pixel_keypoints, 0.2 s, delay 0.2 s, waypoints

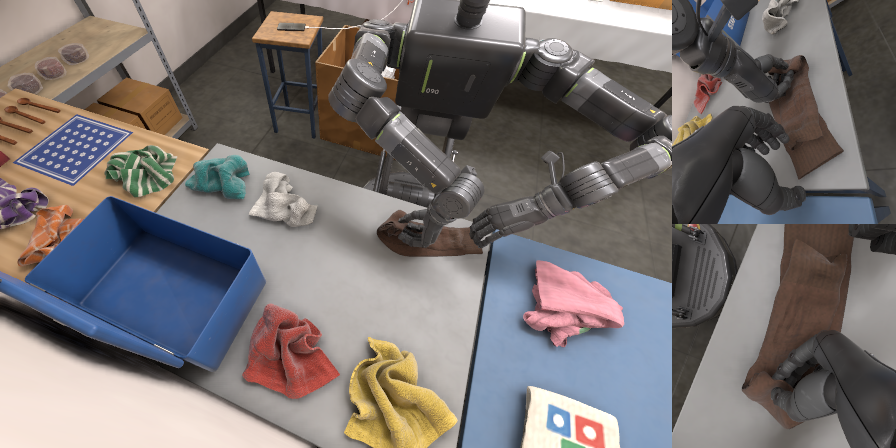R 182 -1 831, -66 -4 75, 50 71 49, 2, tips 15 39 124, 22 55 126, 4 57 125, -13 51 122, -27 52 110. L 382 21 775, 0 55 84, 100 -1 1, 55, tips 14 -12 125, 21 -82 125, 4 -82 126, -13 -82 122, -28 -85 109. Base. Camera 1514, 0 -54 -84

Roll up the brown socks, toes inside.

R613505503569498503571504499t501509497i499494497m500497499r500500500l500500500 L675468500665511499638511500t500500500i500500500m500500500r500499500l500500500 B500499500
